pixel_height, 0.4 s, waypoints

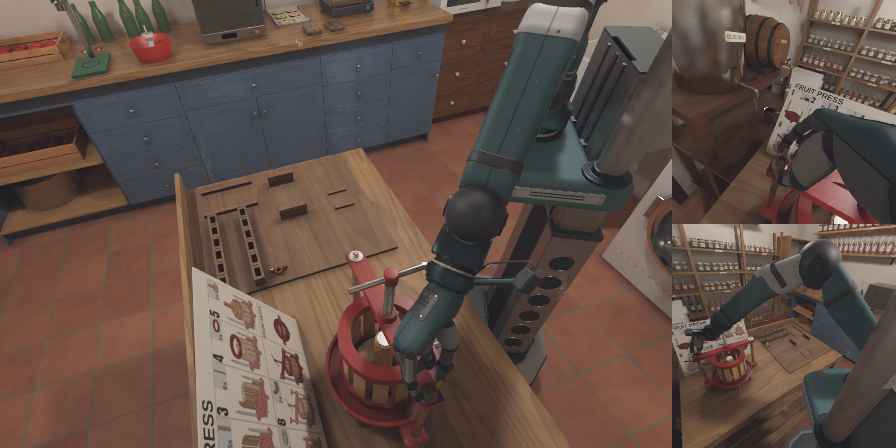R 108 517 195, 20 87 -46, -91 -1 -42, 10, tips 3 30 122, 18 67 125, 7 43 68. Base. Camera 774, -3 71 70, 100 5 0

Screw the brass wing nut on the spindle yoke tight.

R430383255492508496490t513510499i499489497m500500496 B500500500
